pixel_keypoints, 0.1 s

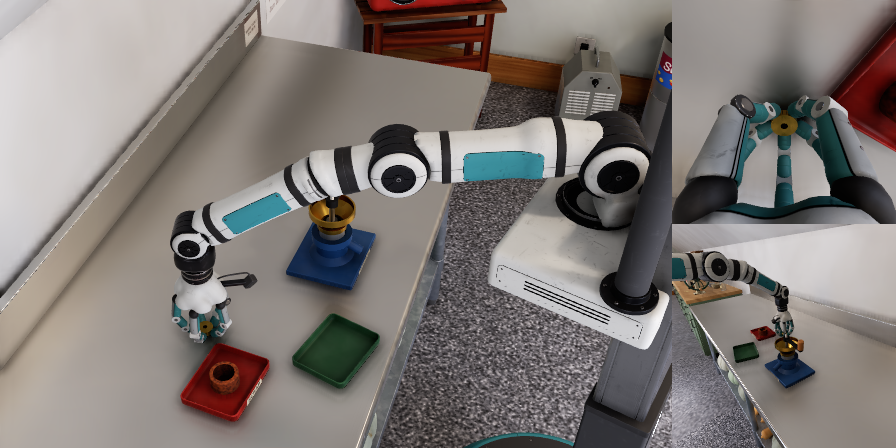R -264 208 1763, 0 75 66, -72 46 -52, 26, tips 0 -20 145, 20 -6 146, 12 17 145, -12 17 145, -20 -7 145. Base. Camera 1335, 0 -75 -66

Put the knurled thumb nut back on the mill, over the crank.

R365575493376631492365644495t500514492i479506487m488483489r513482487l519507489 B500500500
